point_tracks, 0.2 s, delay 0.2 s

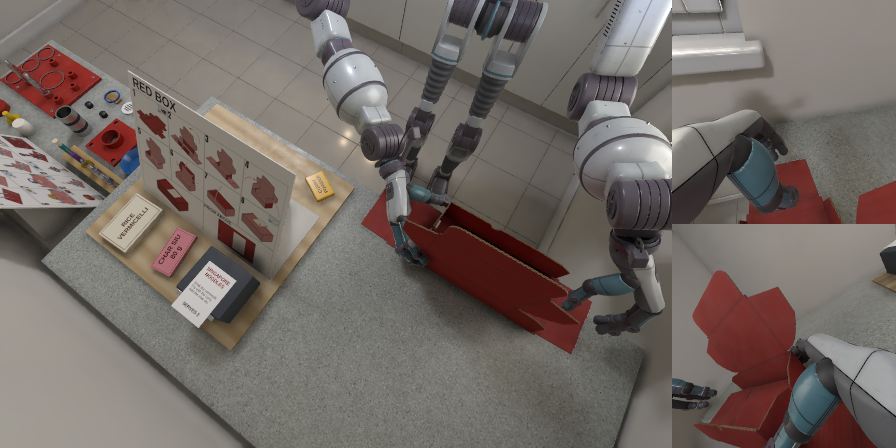R 235 19 772, 80 59 11, -52 78 -34, 119, tips 21 -20 147, 32 139 145, 8 139 150. L 501 180 665, -35 62 70, -86 -52 3, 54, tips 21 -21 153, 30 -96 154, 6 -96 155. Base. Camera 1620, -2 -37 -93
0: (396.1, 200.2, 0.759)
1: (449.2, 208.0, 0.796)
2: (423.7, 255.7, 0.749)
3: (0.021, -0.020, 0.147)
4: (0.032, 0.139, 0.145)
5: (0.008, 0.139, 0.150)
10: (647.9, 283.4, 0.581)
11: (570.8, 303.6, 0.666)
12: (603.6, 323.3, 0.664)
13: (0.021, -0.021, 0.153)
14: (0.030, -0.096, 0.154)
15: (0.006, -0.096, 0.155)
base: (0.000, 0.000, 0.000)

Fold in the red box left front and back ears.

0: (395.8, 200.6, 0.763)
1: (448.5, 208.3, 0.800)
2: (423.3, 255.8, 0.753)
3: (0.014, 0.008, 0.152)
4: (0.032, 0.122, 0.150)
5: (0.006, 0.121, 0.153)
10: (630.3, 309.6, 0.574)
11: (557.6, 326.7, 0.666)
12: (593.6, 352.8, 0.647)
14: (0.030, -0.095, 0.154)
15: (0.006, -0.096, 0.154)
